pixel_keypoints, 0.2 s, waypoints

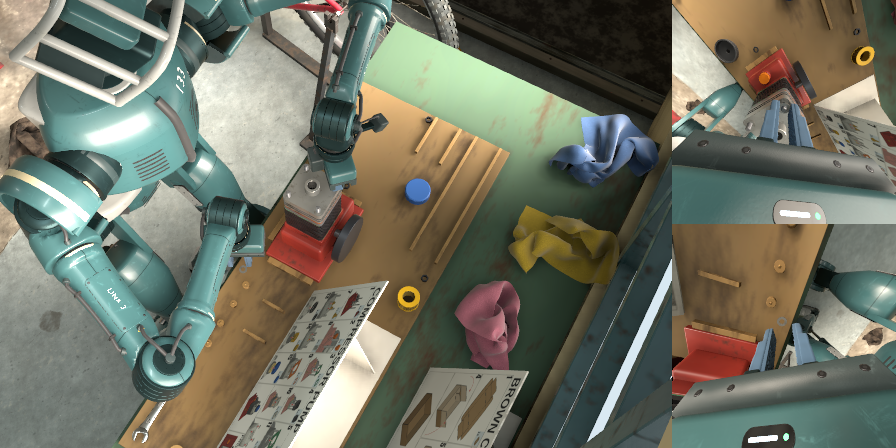R -187 70 1758, 0 40 92, -100 0 1, 25. L -1 -79 1638, 1 41 91, 26 88 -40, 14. Base. Camera 1696, -1 -40 -91

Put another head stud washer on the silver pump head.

R399524512 L498387503502451501495419504
